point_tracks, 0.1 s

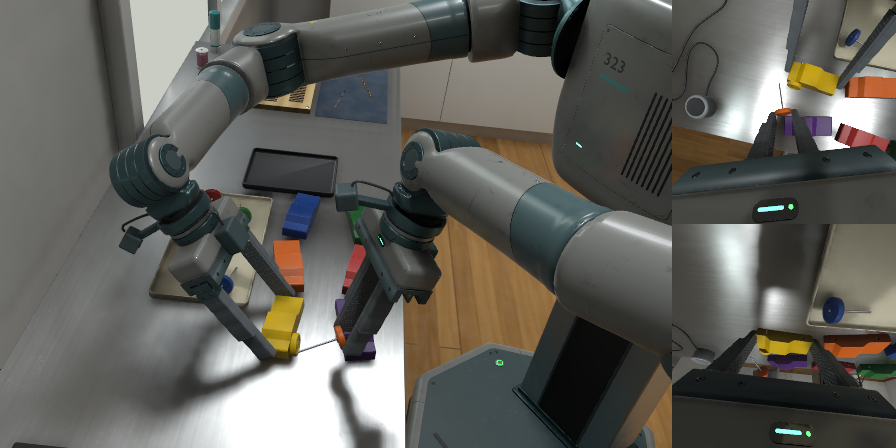R -83 128 875, 52 73 45, 17 -60 78, 99. L 18 138 822, -36 77 52, -28 -62 73, 28. Camera 1491, 8 -78 -62
0: (219.8, 254.8, 0.822)
1: (261.6, 351.9, 0.829)
2: (283.6, 288.4, 0.922)
10: (387.4, 262.2, 0.760)
11: (343.3, 319.0, 0.840)
12: (354.9, 347.7, 0.805)

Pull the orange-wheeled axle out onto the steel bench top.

0: (219.5, 254.6, 0.822)
1: (262.6, 348.1, 0.834)
2: (282.4, 291.1, 0.917)
10: (367.9, 273.0, 0.762)
11: (328.3, 334.8, 0.836)
12: (339.4, 356.6, 0.809)
